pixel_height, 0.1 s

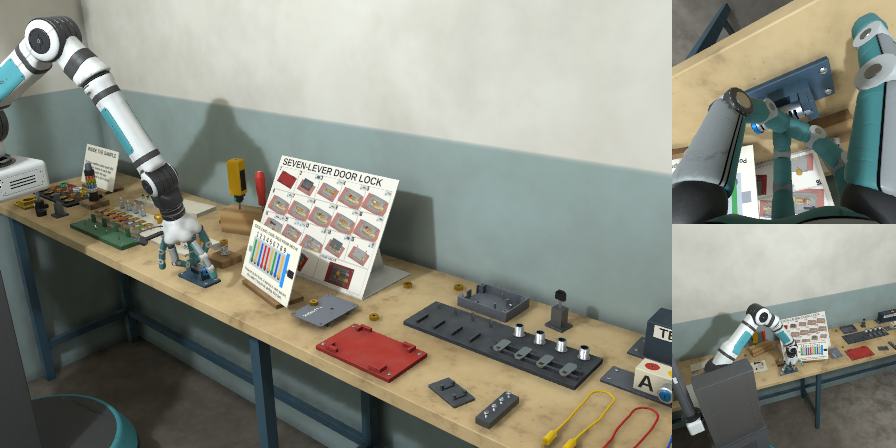R -401 700 1631, 18 97 19, 49 -26 83, 0, tips 0 -5 131, 89 -29 145, 5 6 132, -6 5 133, -89 -29 145. Base. Camera 750, -2 35 94, 100 5 0

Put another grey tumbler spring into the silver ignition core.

R194263048500500500500t500511491i500500500m489488485r510490488l500500500
